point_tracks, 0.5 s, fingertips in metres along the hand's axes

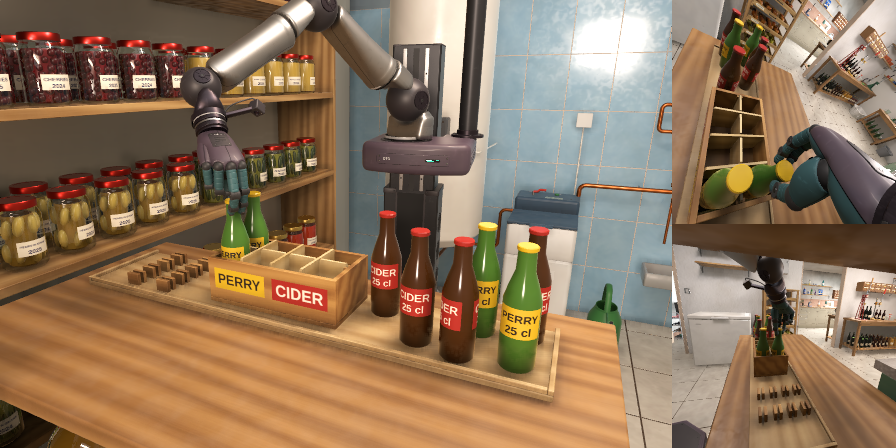R -188 -34 889, 0 96 28, 48 25 -84, 22, tips 15 25 125, 25 62 126, 6 62 126, -10 43 56, -22 42 51. Camera 410, 0 -96 -28
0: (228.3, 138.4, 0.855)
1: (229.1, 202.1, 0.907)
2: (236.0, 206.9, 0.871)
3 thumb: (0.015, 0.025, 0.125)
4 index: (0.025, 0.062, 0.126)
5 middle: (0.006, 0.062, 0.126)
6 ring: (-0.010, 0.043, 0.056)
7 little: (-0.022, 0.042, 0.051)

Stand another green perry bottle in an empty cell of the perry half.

0: (227.7, 124.3, 0.848)
1: (227.1, 188.2, 0.908)
2: (237.4, 194.8, 0.856)
3 thumb: (0.015, 0.019, 0.125)
4 index: (0.024, 0.076, 0.125)
5 middle: (0.006, 0.075, 0.125)
6 ring: (-0.010, 0.042, 0.061)
7 little: (-0.022, 0.040, 0.056)
